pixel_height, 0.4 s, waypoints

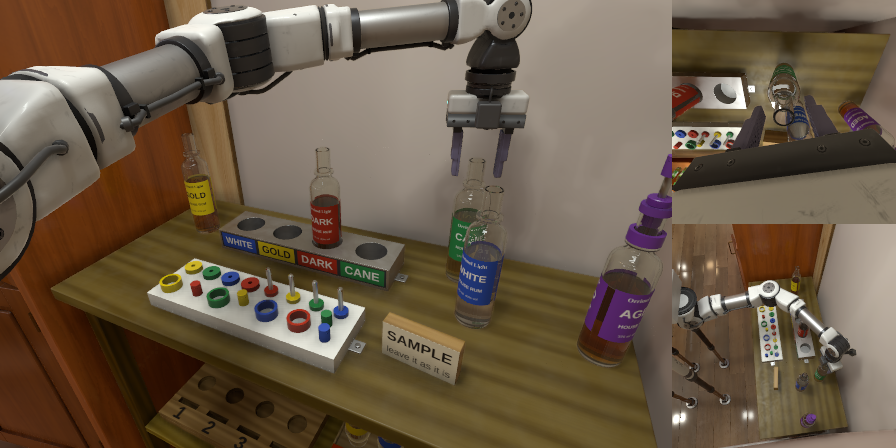R 224 237 606, 0 100 0, 98 0 -20, 56. Base. Camera 457, -2 48 88, 100 4 0

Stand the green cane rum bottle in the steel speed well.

R475167221500500499451 B500500500
